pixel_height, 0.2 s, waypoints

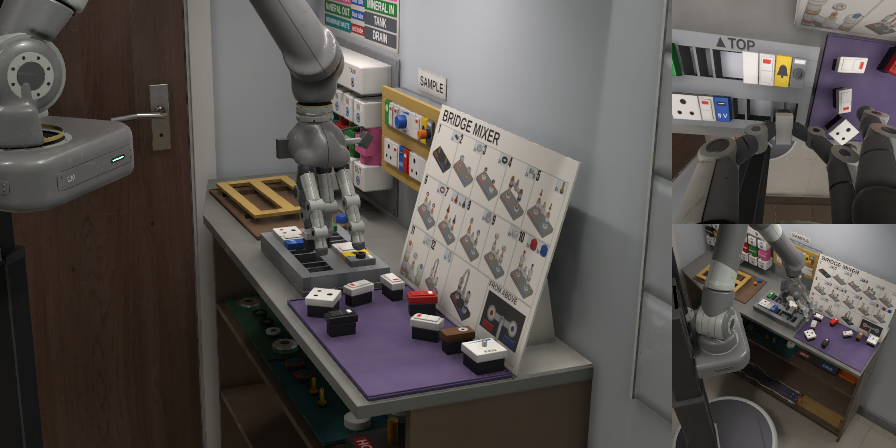R -34 528 1668, 1 100 -4, 38 -4 -92, 17, tips 0 -21 175, 30 102 173, 0 19 178, -30 97 175. Base. Camera 633, 0 30 95, 100 0 0

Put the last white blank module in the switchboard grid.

R315232092500505500485t500516494i500497502m500475489r500499500 B500500500
